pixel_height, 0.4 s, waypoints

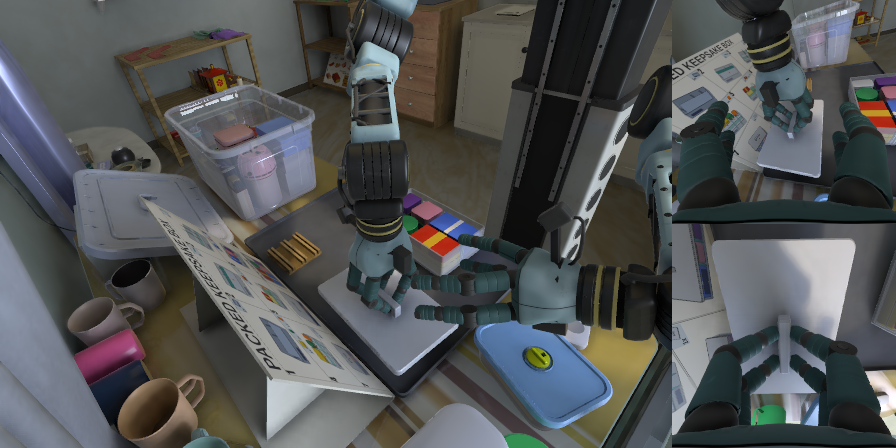R 20 435 350, -1 100 -1, 81 1 58, 6, tips 19 -11 130, 19 12 131, -19 12 130, -19 -11 130. L 100 336 295, -80 27 54, 60 28 75, 112, tips 19 66 131, 19 -66 131, -19 -66 131, -19 66 131. Base. Camera 513, -8 63 77, 99 12 0

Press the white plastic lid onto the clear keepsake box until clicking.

R392243143500500500494t500520489i500469480m500470482r500529482 L448272177500500500500
